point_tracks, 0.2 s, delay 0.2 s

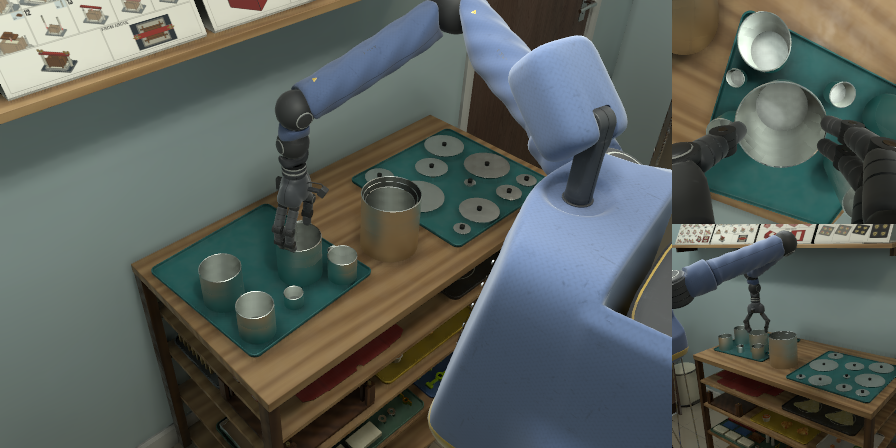R -99 18 1725, 0 78 62, -41 57 -72, 88, tips 0 -57 177, 15 53 178, -15 53 178. Base. Camera 2081, -1 -78 -63
0: (294.3, 191.9, 1.650)
1: (305.4, 218.2, 1.763)
2: (286.5, 242.5, 1.686)
3: (0.000, -0.057, 0.177)
4: (0.015, 0.053, 0.178)
5: (-0.015, 0.053, 0.178)
base: (0.000, 0.000, 0.000)

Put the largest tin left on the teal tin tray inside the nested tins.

0: (294.0, 189.4, 1.646)
1: (303.9, 217.5, 1.754)
2: (287.6, 238.4, 1.688)
3: (0.000, -0.024, 0.172)
4: (0.015, 0.027, 0.175)
5: (-0.015, 0.027, 0.175)
